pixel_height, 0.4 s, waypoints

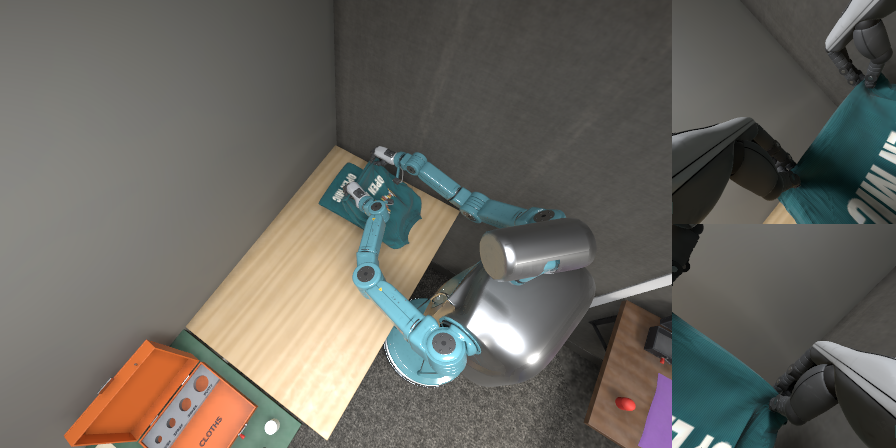R 141 1203 862, -36 88 30, -68 -47 56, 0, tips 14 33 124, 21 48 125, 4 47 126. L 35 1203 699, -29 88 37, 55 47 -69, 1, tips 15 -32 124, 21 -48 125, 4 -49 126. Base. Camera 1385, -2 91 42, 100 2 0

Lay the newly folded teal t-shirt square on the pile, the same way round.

R368160170495500494501t506539480i496472484m502486491 L345192171494501495499t505458478i496527484m502516490 B500500500
